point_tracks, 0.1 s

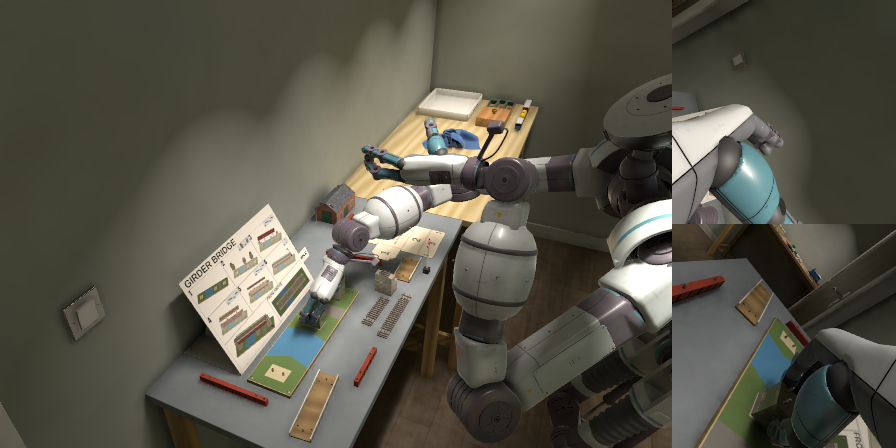R -61 260 1499, -33 78 53, -41 39 -83, 31, tips 21 31 153, 29 82 154, 5 84 154. L 133 -175 1081, -34 -60 73, 90 -44 6, 119, tips 21 14 152, 30 -130 154, 6 -130 154. Camera 1939, -2 -84 -55
0: (327.4, 283.1, 1.436)
1: (317.8, 308.5, 1.520)
2: (310.0, 318.0, 1.478)
3: (0.021, 0.031, 0.153)
4: (0.029, 0.082, 0.154)
5: (0.005, 0.084, 0.154)
10: (426.2, 168.7, 0.994)
11: (428.7, 124.3, 1.085)
12: (369.2, 153.0, 1.076)
13: (0.021, 0.014, 0.152)
14: (0.030, -0.130, 0.154)
15: (0.006, -0.130, 0.154)

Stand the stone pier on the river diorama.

0: (327.3, 284.6, 1.438)
1: (316.7, 311.2, 1.517)
2: (311.1, 318.0, 1.486)
3: (0.022, 0.047, 0.149)
4: (0.029, 0.073, 0.152)
5: (0.006, 0.078, 0.153)
10: (426.1, 168.6, 0.994)
11: (428.6, 124.3, 1.085)
12: (369.1, 152.9, 1.076)
13: (0.021, 0.013, 0.152)
